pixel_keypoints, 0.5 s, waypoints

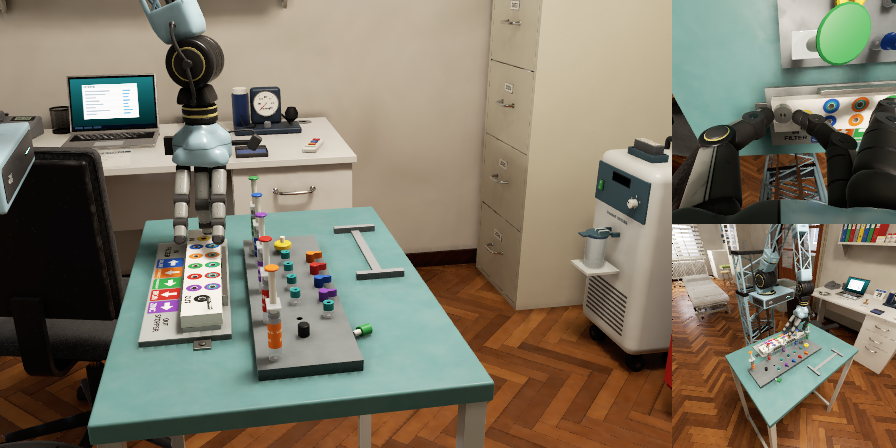R -229 -10 1228, 1 94 34, 6 34 -94, 23, tips 0 -26 176, 30 121 161, 0 21 178, -30 125 157. Camera 466, -1 -94 -34

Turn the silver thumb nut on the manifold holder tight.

R367393501379487490365491513t500513495i500488508m500483493r500485512
